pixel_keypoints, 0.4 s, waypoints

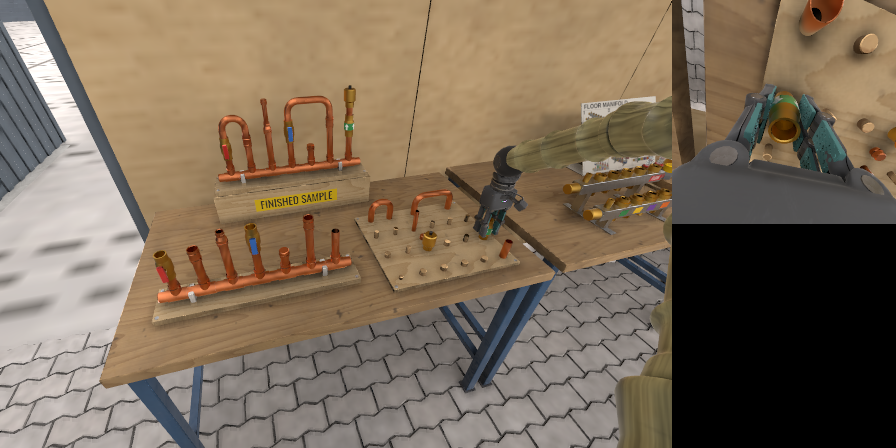R 485 11 995, 0 80 60, -96 16 -22, 32. Base. Head -14 37. Camera 649, 0 -80 -60

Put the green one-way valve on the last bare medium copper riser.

R663442477653491476648492483 B500500500 E500500
